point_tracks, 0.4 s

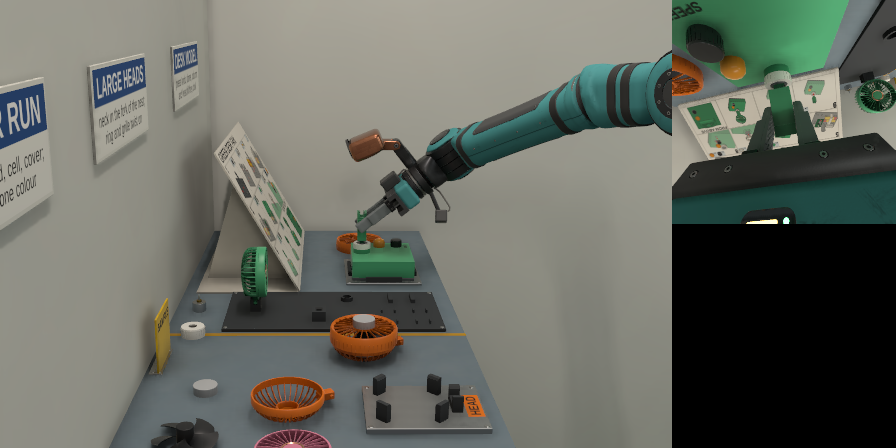R 53 -1 1589, -78 60 15, 1 26 -97, 25. Base. Camera 509, 1 -97 -26
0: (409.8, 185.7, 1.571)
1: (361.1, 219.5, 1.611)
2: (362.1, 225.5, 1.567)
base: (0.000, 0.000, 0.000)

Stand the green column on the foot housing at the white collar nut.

0: (409.8, 188.1, 1.572)
1: (361.5, 223.5, 1.600)
2: (361.9, 226.1, 1.581)
